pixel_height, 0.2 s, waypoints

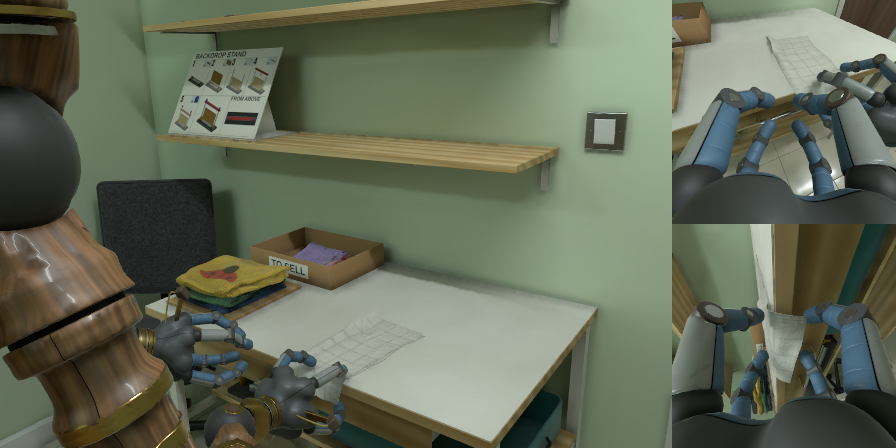R -50 629 1019, 50 24 83, -69 69 22, 81, tips 0 -51 179, 51 0 179, 0 50 179, -50 0 179. L -225 573 1068, 83 34 45, 55 -67 -51, 42, tips 0 31 179, 31 0 179, 0 -31 179, -31 0 179. Base. Camera 617, -1 28 96, 100 4 0

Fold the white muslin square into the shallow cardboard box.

R321380000500500500494t500503499i496500499m500496499r505500499 L237349044500500500499t500500500i500500500m500500500r501500500 B500500500
